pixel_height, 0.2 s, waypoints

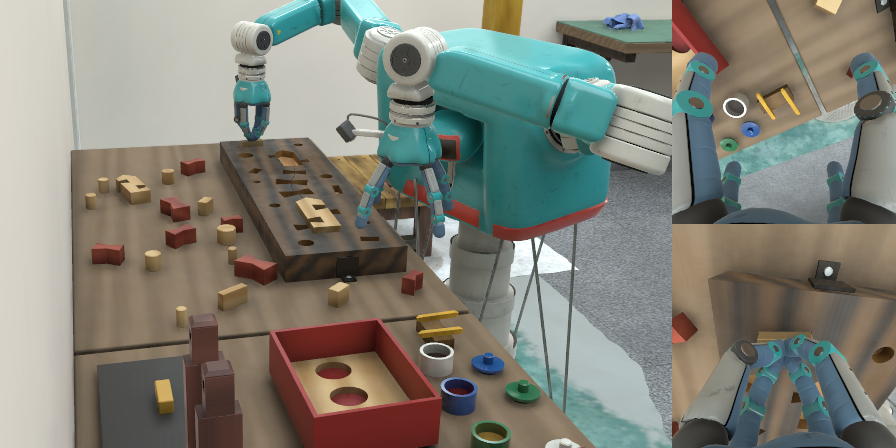R -171 528 1912, 0 100 0, 92 0 -39, 0, tips 0 -5 122, 5 0 122, 0 5 122, -5 0 122. L 107 417 1141, 0 100 0, -53 0 85, 126, tips 0 73 123, 73 0 123, 0 -73 123, -73 0 123. Base. Camera 599, 1 36 93, 100 -3 0

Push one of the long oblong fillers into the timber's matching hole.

R251138062500500499500t500529474i461500457m500460456r540500456 L403210183500500500500 B500500500
